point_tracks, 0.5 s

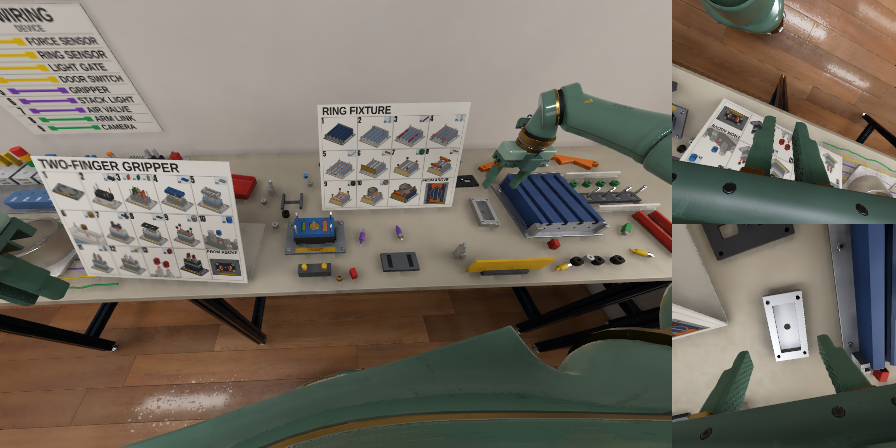R 464 -114 631, 0 61 79, 100 -1 0, 67. L -347 78 261, 0 61 79, -97 19 -15, 19. Base. Camera 550, 0 -61 -80
0: (528.7, 144.5, 0.536)
1: (484.3, 182.6, 0.631)
2: (515.2, 182.3, 0.631)
10: (-133.5, 230.1, 0.166)
11: (17.7, 294.1, 0.258)
12: (56.6, 286.2, 0.264)
base: (0.000, 0.000, 0.000)

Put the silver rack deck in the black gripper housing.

0: (527.3, 148.0, 0.544)
1: (483.5, 184.3, 0.641)
2: (514.7, 184.9, 0.638)
10: (-133.2, 230.1, 0.166)
11: (17.7, 294.0, 0.259)
12: (56.5, 286.2, 0.264)
